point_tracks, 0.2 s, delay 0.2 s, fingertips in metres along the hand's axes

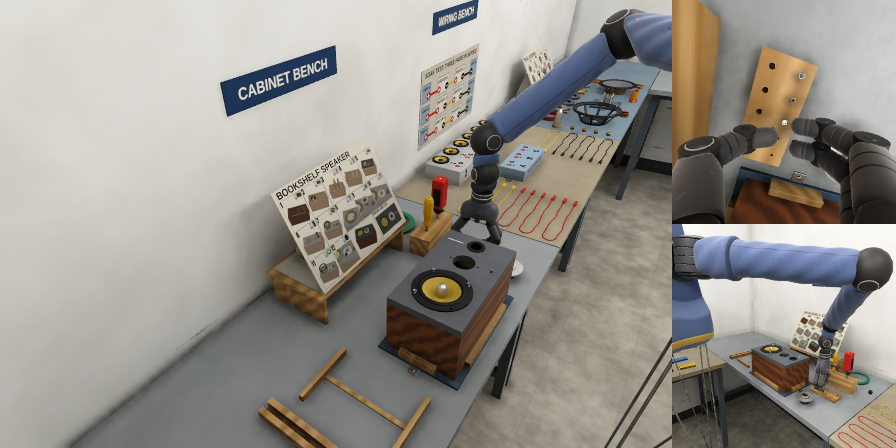R 444 71 1358, 5 83 56, 92 18 -35, 14, tips 0 -19 159, 15 17 160, -15 18 160. Base. Camera 890, -6 -83 -56
0: (477.8, 213.8, 1.291)
1: (467.4, 244.1, 1.364)
2: (478.2, 246.2, 1.352)
3 thumb: (0.000, -0.019, 0.159)
4 index: (0.015, 0.017, 0.160)
5 middle: (-0.015, 0.018, 0.160)
base: (0.000, 0.000, 0.000)

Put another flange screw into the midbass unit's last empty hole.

0: (477.2, 218.3, 1.299)
1: (466.8, 248.1, 1.372)
2: (477.7, 250.2, 1.360)
